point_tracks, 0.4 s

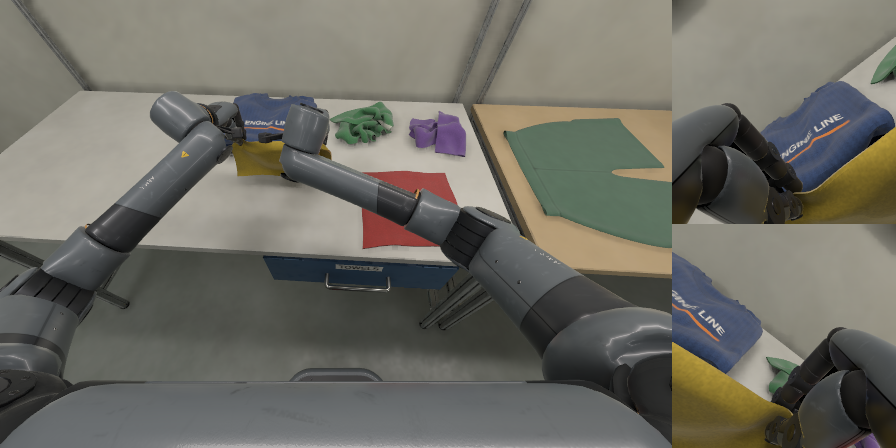R -61 -218 670, 2 29 96, 6 -96 29, 0, tips 16 35 123, 24 50 125, 6 52 126, -13 48 121. L -256 -232 671, 2 30 95, -5 95 -30, 0, tips 16 -35 124, 24 -51 125, 6 -50 126, -13 -48 121. Base. Head 0 55. Camera 1403, 0 -57 -82
0: (306.5, 108.4, 0.555)
1: (311.8, 144.3, 0.667)
2: (312.4, 137.8, 0.673)
3: (0.016, 0.035, 0.123)
4: (0.024, 0.050, 0.125)
5: (0.006, 0.052, 0.126)
6: (-0.013, 0.048, 0.121)
10: (217.9, 101.8, 0.556)
11: (238.3, 139.1, 0.668)
12: (239.5, 132.7, 0.674)
13: (0.016, -0.035, 0.124)
14: (0.024, -0.051, 0.125)
15: (0.006, -0.050, 0.126)
16: (-0.013, -0.048, 0.121)
base: (0.000, 0.000, 0.000)
head: (-0.001, 0.959)

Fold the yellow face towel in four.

0: (306.3, 120.5, 0.559)
1: (312.4, 146.5, 0.678)
2: (312.9, 139.3, 0.679)
3: (0.023, 0.076, 0.101)
4: (0.022, 0.024, 0.110)
5: (0.006, 0.036, 0.117)
10: (219.2, 114.6, 0.560)
11: (240.6, 141.9, 0.679)
12: (241.2, 134.8, 0.681)
13: (0.023, -0.077, 0.101)
14: (0.022, -0.025, 0.111)
15: (0.006, -0.035, 0.117)
